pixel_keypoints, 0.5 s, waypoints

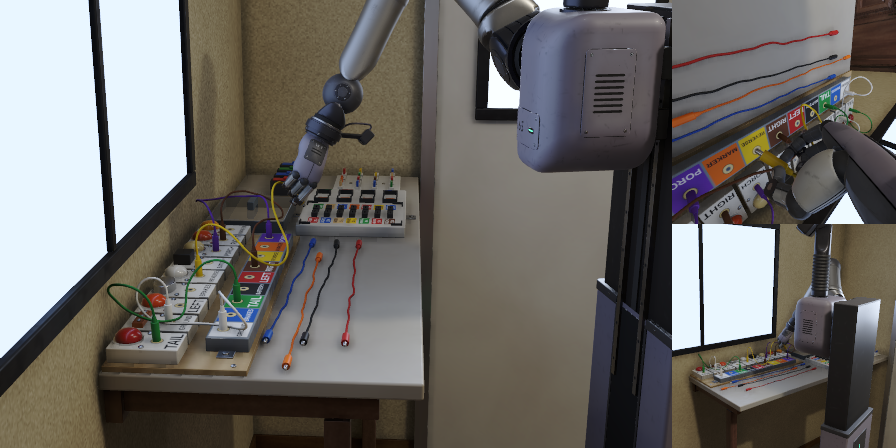R -78 -49 1649, -52 59 61, -9 68 -73, 0, tips 15 31 90, 15 50 91, 5 37 53, -8 36 47. Base. Camera 543, 0 -96 -28

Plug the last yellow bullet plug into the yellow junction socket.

R476421488433460489426464488t500508496i501492496m500500500r500499501 B500501500
